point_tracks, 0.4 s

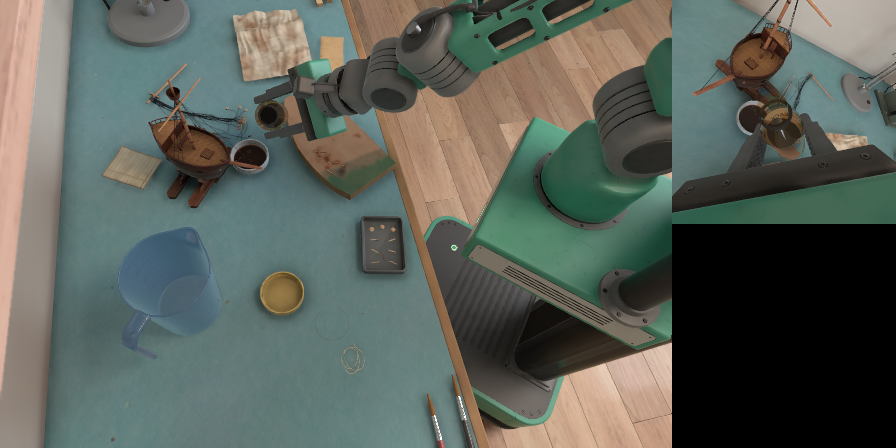R -115 -184 786, -73 4 68, -27 -94 -22, 49. Camera 726, 5 -45 -89
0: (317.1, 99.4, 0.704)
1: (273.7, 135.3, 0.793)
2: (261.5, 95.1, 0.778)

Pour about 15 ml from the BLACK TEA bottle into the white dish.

0: (293.5, 91.8, 0.737)
1: (257.2, 117.9, 0.833)
2: (241.1, 87.3, 0.806)
